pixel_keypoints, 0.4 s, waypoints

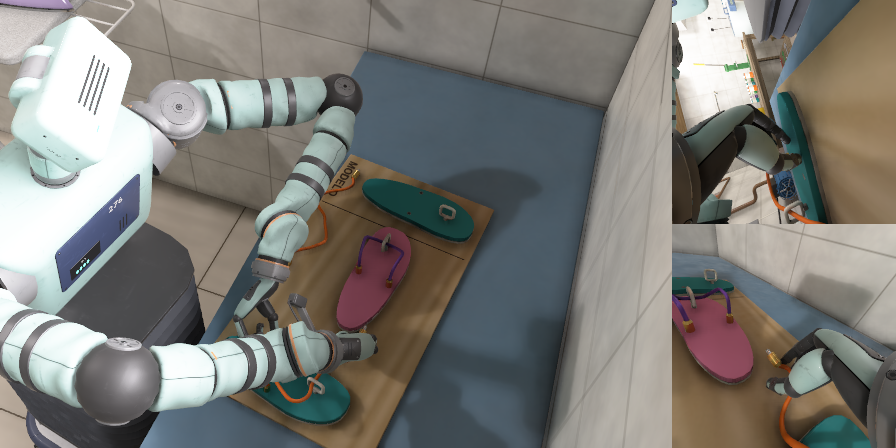R 33 202 1167, -1 15 99, 100 3 0, 10, tips 13 23 105, 13 55 106, 5 37 62. L -120 208 1162, 35 93 8, 88 -36 31, 10, tips 13 -23 104, 13 -54 105, 5 -36 63. Base. Camera 1874, 3 -63 -78

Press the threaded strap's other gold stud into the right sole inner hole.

R523675492510672493530673493t500500500i500500500m500500500 L403584500437675501420688500t501501500i500500500m500500500
